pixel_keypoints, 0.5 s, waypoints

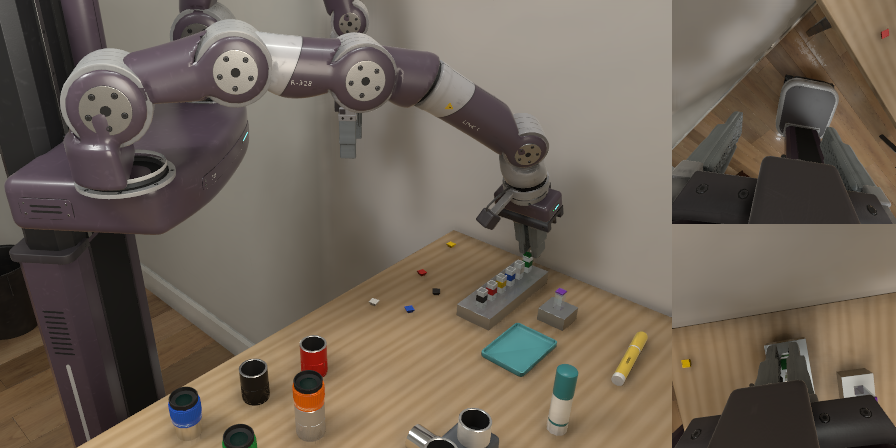R 332 37 1082, 26 71 65, 71 31 -63, 12. L 29 -157 1212, 2 88 47, -13 47 -87, 94. Camera 615, -2 -88 -47

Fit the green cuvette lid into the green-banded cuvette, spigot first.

R688453500681525504706539496 L514283500511392500517361500
